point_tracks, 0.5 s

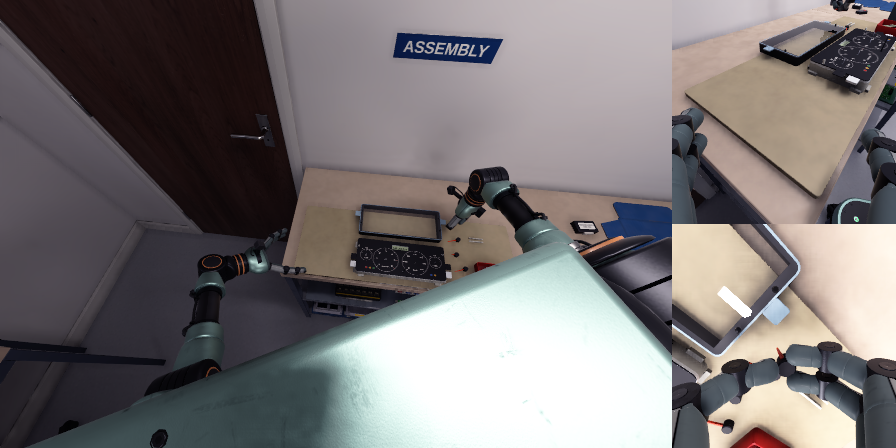R 411 -4 881, 4 47 88, 76 -59 28, 5, tips 0 -13 129, 12 10 130, -12 9 131. L -142 86 816, 79 -17 59, 49 76 -43, 126, tips 0 75 145, 12 -74 147, -12 -74 147. Base. Head -20 60. Camera 828, 0 -50 -87
0: (469.0, 203.1, 0.775)
1: (452.2, 224.0, 0.878)
2: (456.7, 219.7, 0.884)
3: (0.000, -0.013, 0.129)
4: (0.012, 0.010, 0.130)
5: (-0.012, 0.009, 0.131)
10: (253.7, 259.6, 0.746)
11: (300.3, 269.0, 0.785)
12: (281.3, 232.2, 0.848)
13: (0.000, 0.075, 0.145)
14: (0.012, -0.074, 0.147)
15: (-0.012, -0.074, 0.147)
base: (0.000, 0.000, 0.000)
head: (-0.350, 1.046)

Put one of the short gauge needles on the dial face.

0: (427.0, 216.0, 0.752)
1: (415.0, 235.6, 0.855)
2: (419.2, 232.2, 0.860)
3: (0.000, -0.010, 0.128)
4: (0.012, 0.008, 0.130)
5: (-0.012, 0.007, 0.130)
10: (253.7, 259.5, 0.746)
11: (300.3, 268.9, 0.785)
12: (281.3, 232.2, 0.848)
head: (-0.349, 1.046)
